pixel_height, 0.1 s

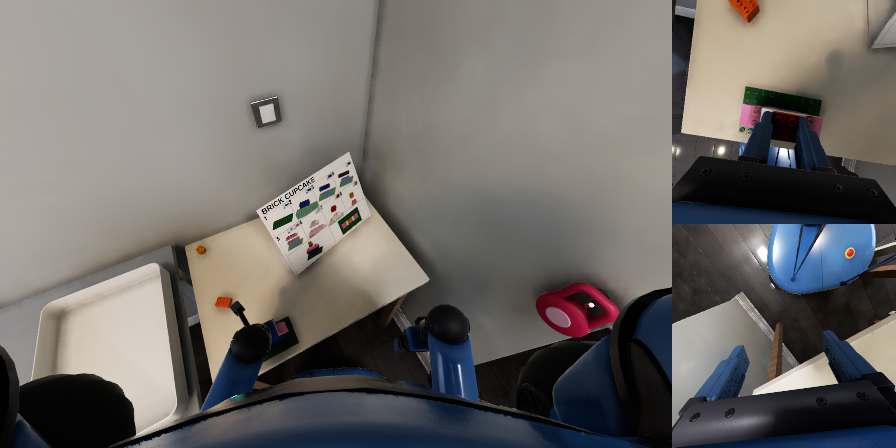R 213 735 126, 0 100 0, -100 0 -6, 94. L -212 782 169, -16 94 30, 88 0 47, 31. Base. Camera 904, 0 82 58, 100 0 0

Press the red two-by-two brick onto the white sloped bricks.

R416345169 L262332122500500500469 B500500500
